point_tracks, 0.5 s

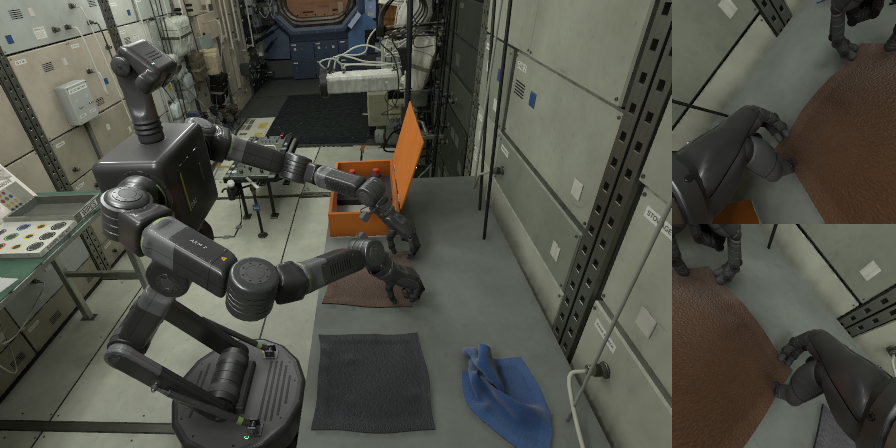R 184 204 1089, 8 83 55, 97 -19 16, 33, tips 15 23 124, 23 70 125, 6 71 125, -10 41 66, -22 39 60. L 210 90 1260, 8 83 55, -90 -18 41, 33, tips 15 -23 124, 24 -70 125, 6 -71 125, -10 -40 66, -21 -39 59. Base. Camera 797, -7 -83 -55
0: (402.5, 263.2, 1.024)
1: (392.7, 299.2, 1.085)
2: (410.8, 294.9, 1.094)
3: (0.015, 0.023, 0.124)
4: (0.023, 0.070, 0.125)
5: (0.006, 0.071, 0.125)
6: (-0.010, 0.041, 0.066)
7: (-0.022, 0.039, 0.060)
10: (401.3, 219.8, 1.194)
11: (392.8, 249.5, 1.271)
12: (408.8, 253.0, 1.249)
13: (0.015, -0.023, 0.124)
14: (0.024, -0.070, 0.125)
15: (0.006, -0.071, 0.125)
16: (-0.010, -0.040, 0.066)
17: (-0.021, -0.039, 0.059)
base: (0.000, 0.000, 0.000)

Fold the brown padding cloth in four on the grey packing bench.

0: (402.5, 263.2, 1.024)
1: (392.4, 299.2, 1.085)
2: (410.8, 294.9, 1.094)
3: (0.016, 0.023, 0.125)
4: (0.024, 0.072, 0.126)
5: (0.007, 0.071, 0.125)
7: (-0.021, 0.039, 0.060)
10: (401.4, 219.7, 1.194)
11: (392.7, 249.3, 1.272)
12: (409.0, 253.0, 1.250)
13: (0.016, -0.023, 0.125)
14: (0.024, -0.071, 0.126)
15: (0.006, -0.072, 0.125)
